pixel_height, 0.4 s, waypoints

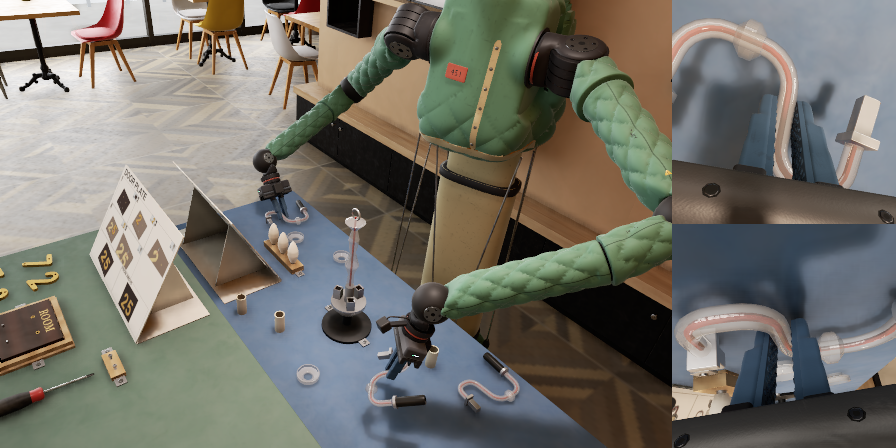R -140 1009 1566, 36 76 -54, 83 0 55, 12. L 175 922 795, -32 95 -7, -1 7 100, 12. Base. Camera 1028, 3 55 83, 100 -5 0

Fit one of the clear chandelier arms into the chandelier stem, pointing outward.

R282214019500500500488 L377343151493486452488 B500500500
